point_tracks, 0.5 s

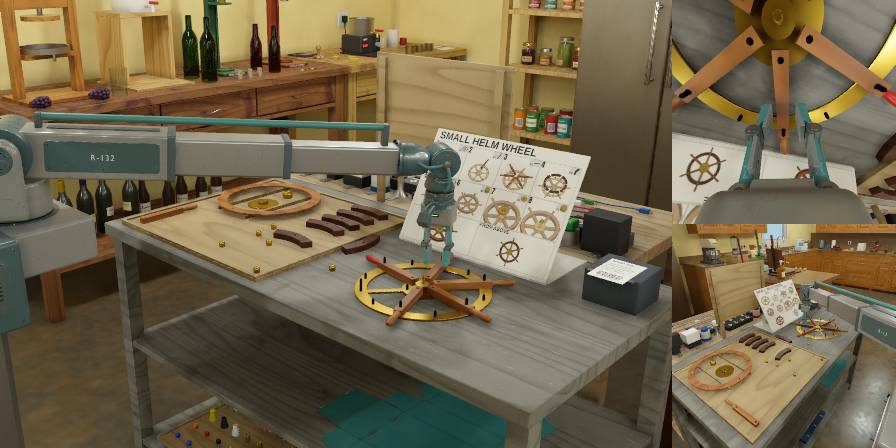R 227 77 1760, 0 94 34, -91 -14 40, 30. Camera 703, 0 -94 -33
0: (438.0, 206.5, 1.719)
1: (446.4, 258.7, 1.750)
2: (425.2, 255.1, 1.770)

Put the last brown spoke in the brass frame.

0: (393.1, 184.4, 1.759)
1: (402.7, 234.4, 1.798)
2: (381.0, 234.0, 1.800)
